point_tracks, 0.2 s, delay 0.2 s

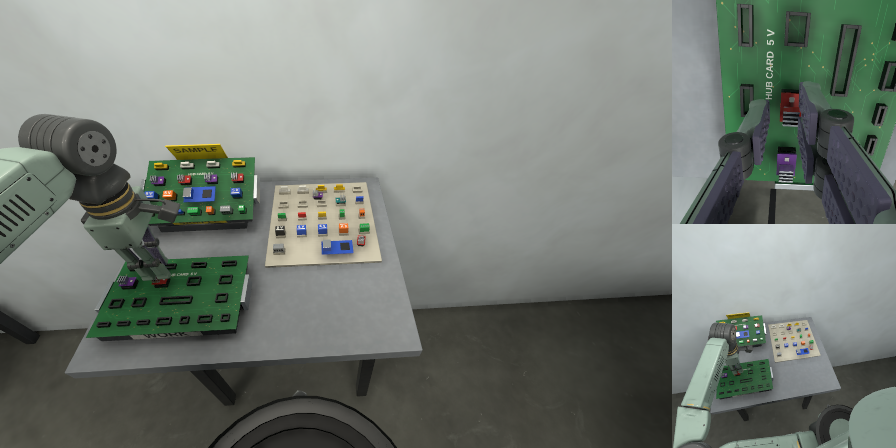R -326 73 549, 0 69 72, 12 72 -69, 20. Base. Camera 530, 0 -69 -72
0: (121.6, 216.6, 0.463)
1: (158.3, 254.8, 0.563)
2: (151.9, 272.8, 0.535)
base: (0.000, 0.000, 0.000)

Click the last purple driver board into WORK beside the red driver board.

0: (185.4, 192.9, 0.499)
1: (205.3, 233.6, 0.598)
2: (209.6, 247.7, 0.573)
